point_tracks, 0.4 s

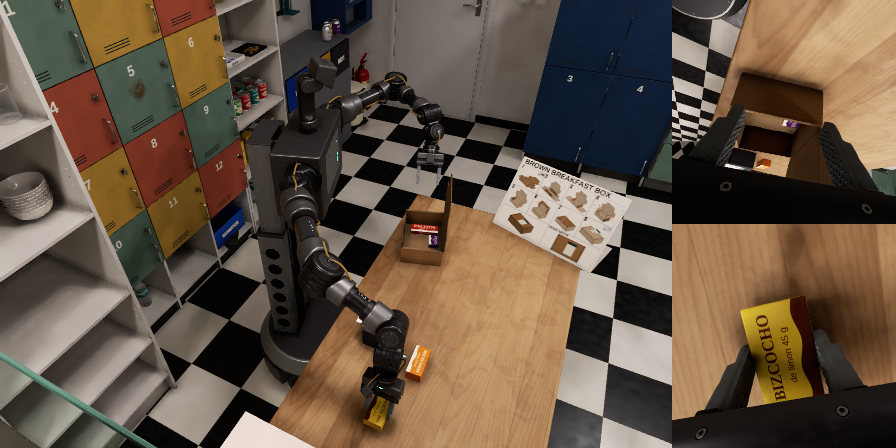R 120 527 1333, -9 90 43, -89 -27 36, 54. L 391 -180 2005, -9 99 8, 98 10 -17, 70. Base. Camera 1305, -3 -77 -64
0: (383.2, 377.3, 1.280)
1: (389.5, 414.6, 1.319)
2: (365.5, 403.9, 1.346)
10: (429.7, 152.5, 1.995)
11: (437.5, 181.7, 1.998)
12: (416.1, 179.9, 2.013)
base: (0.000, 0.000, 0.000)

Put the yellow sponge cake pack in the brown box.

0: (387.2, 340.9, 1.266)
1: (396.4, 376.1, 1.316)
2: (370.9, 371.7, 1.328)
10: (429.6, 152.4, 1.995)
11: (437.5, 181.6, 1.998)
12: (416.0, 179.8, 2.013)
